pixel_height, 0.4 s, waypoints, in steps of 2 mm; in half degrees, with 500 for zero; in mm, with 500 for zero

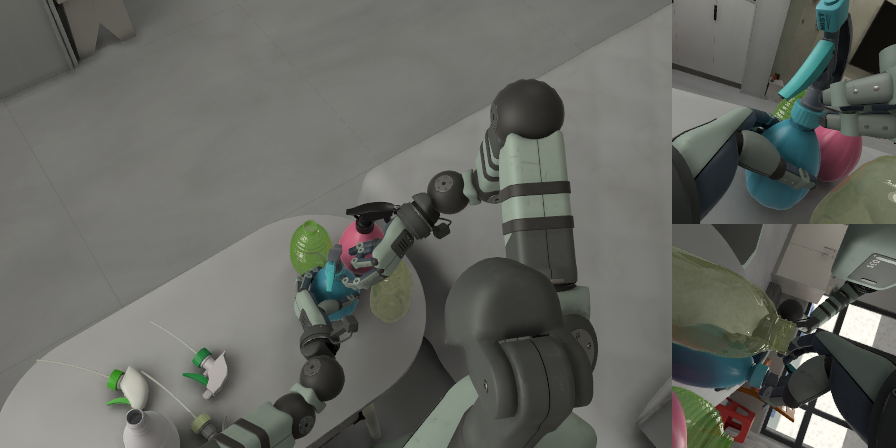R 34 1045 586, -82 56 10, -18 -9 -98, 47, tips 13 9 104, 20 69 106, 5 68 106, -9 34 52. L 4 1125 594, 53 36 76, 82 0 -58, 70, tips 13 5 105, 18 -75 106, 4 -80 106, -11 -83 103. Camera 1624, 1 84 54, 100 -1 0

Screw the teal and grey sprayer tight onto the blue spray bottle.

R364261315480490460505t500498500i500502500m500504500r500499503 L332284248499500500485t498468501i498522498m499514499r500506501
